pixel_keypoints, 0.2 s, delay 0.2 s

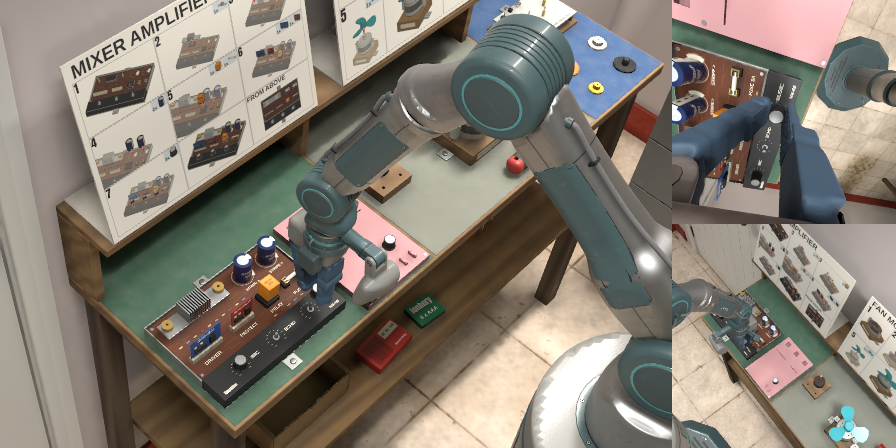R -21 105 1690, -6 63 77, 72 56 -40, 18. Base. Camera 1429, 8 -63 -77

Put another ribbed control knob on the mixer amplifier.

R450578478444644476453656480 B500500500
